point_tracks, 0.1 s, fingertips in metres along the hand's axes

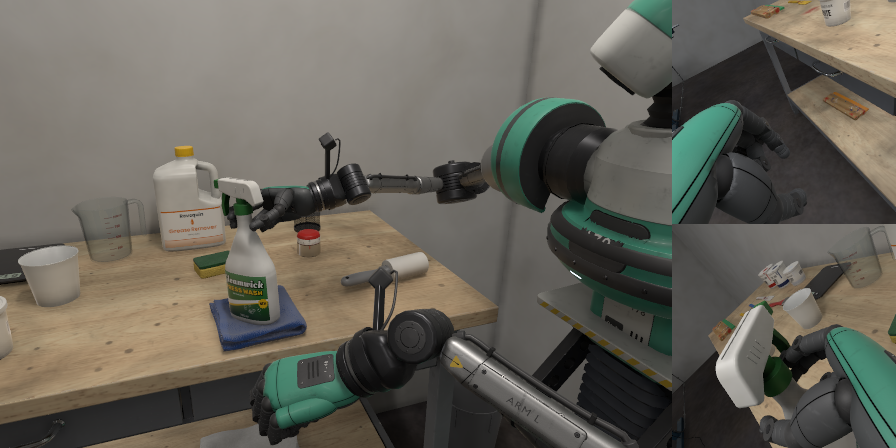R -163 -4 798, -57 54 -62, -80 -19 57, 39, tips 15 19 124, 24 73 125, 6 74 125, -10 41 63, -21 39 56. L -64 236 544, -24 78 58, 97 15 20, 20, tips 15 -22 124, 15 -71 126, 6 -44 74, -10 -40 66, -22 -39 60. Camera 469, -1 -94 -33
0: (286.9, 187.9, 0.872)
1: (255.6, 223.9, 0.781)
2: (233.1, 217.7, 0.815)
3 thumb: (0.015, 0.019, 0.124)
4 index: (0.024, 0.073, 0.125)
5 middle: (0.006, 0.074, 0.125)
6 ring: (-0.010, 0.041, 0.063)
7 little: (-0.021, 0.039, 0.056)
10: (301.9, 356.8, 0.474)
11: (298.7, 417.0, 0.548)
12: (265.9, 415.0, 0.540)
13 thumb: (0.015, -0.022, 0.124)
14 index: (0.015, -0.071, 0.126)
15 middle: (0.006, -0.044, 0.074)
16 ring: (-0.010, -0.040, 0.066)
17 little: (-0.022, -0.039, 0.060)

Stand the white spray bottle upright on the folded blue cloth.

0: (287.3, 188.0, 0.872)
1: (256.2, 224.1, 0.781)
2: (233.4, 217.8, 0.816)
4 index: (0.024, 0.074, 0.125)
6 ring: (-0.010, 0.041, 0.065)
7 little: (-0.021, 0.039, 0.059)
10: (301.8, 356.8, 0.474)
11: (298.6, 417.0, 0.548)
12: (265.8, 415.0, 0.540)
14 index: (0.016, -0.071, 0.125)
16 ring: (-0.010, -0.041, 0.066)
17 little: (-0.021, -0.040, 0.059)
